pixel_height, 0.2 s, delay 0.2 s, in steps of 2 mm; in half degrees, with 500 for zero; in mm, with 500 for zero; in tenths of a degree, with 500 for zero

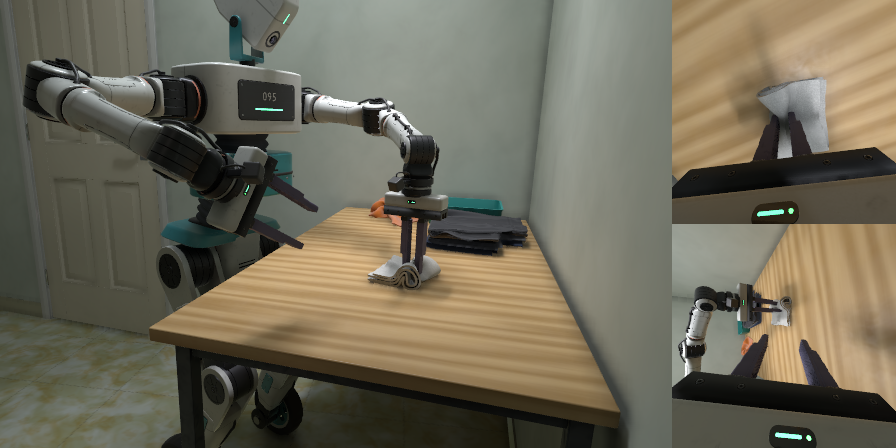R -57 174 760, 59 51 63, -35 86 -37, 58. L 174 310 945, 0 100 0, -86 0 52, 17. Base. Camera 1120, 0 22 98, 100 -2 0

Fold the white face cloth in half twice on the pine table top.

R301224473 L410269402500500500515 B500500500
